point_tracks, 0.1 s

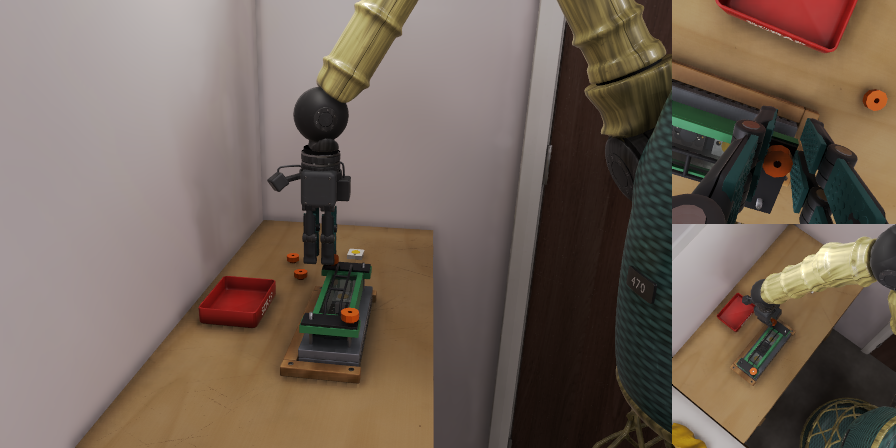R -27 44 1004, -1 94 34, 9 -34 94, 24. Camera 1364, 1 -94 -34
0: (319.7, 181.4, 0.963)
1: (317.7, 253.8, 0.983)
2: (320.7, 244.1, 1.024)

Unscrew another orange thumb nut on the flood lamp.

0: (319.4, 181.5, 0.960)
1: (318.7, 255.2, 0.976)
2: (318.1, 243.7, 1.025)
